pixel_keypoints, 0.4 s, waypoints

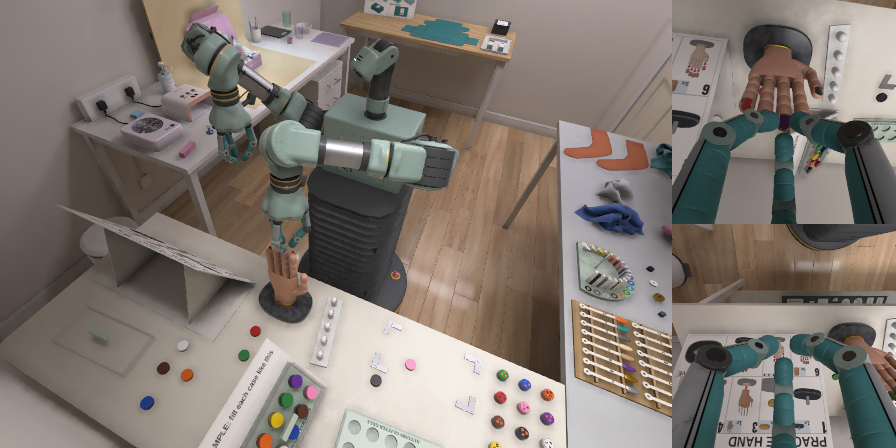R -254 -176 856, -5 67 74, 58 62 -53, 13, tips 0 -14 147, 13 7 147, -13 7 147. L -114 42 749, -9 78 61, 97 -7 24, 12, tips 0 14 146, 12 -7 147, -12 -7 147. Base. Camera 844, 6 -68 -73

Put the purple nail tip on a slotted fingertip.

R393333500398391502405403498t500500500i500499500m500500500 L449454487457521490440522487t500501500i500500500m500499500 B500500500
